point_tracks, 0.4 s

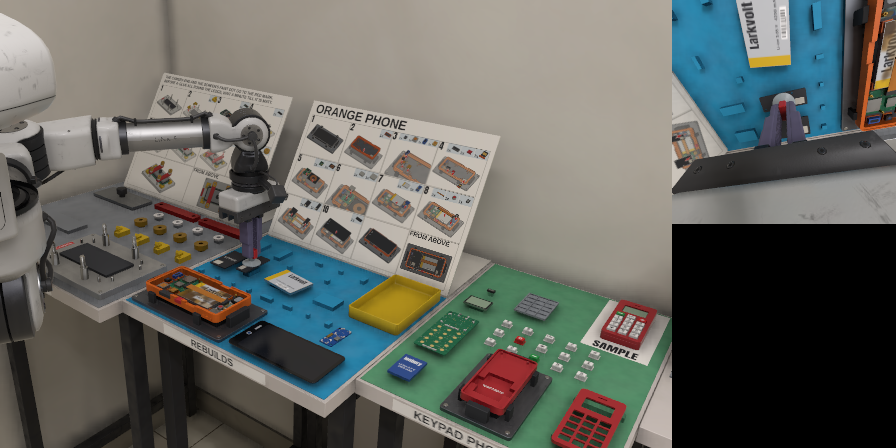R -156 46 1174, -3 92 39, -59 29 -75, 9. Base. Camera 550, 3 -92 -39
0: (248.8, 186.5, 1.127)
1: (255.7, 245.6, 1.184)
2: (244.9, 250.7, 1.163)
base: (0.000, 0.000, 0.000)

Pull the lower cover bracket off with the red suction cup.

0: (248.8, 193.0, 1.131)
1: (258.9, 250.1, 1.194)
2: (241.8, 258.4, 1.160)
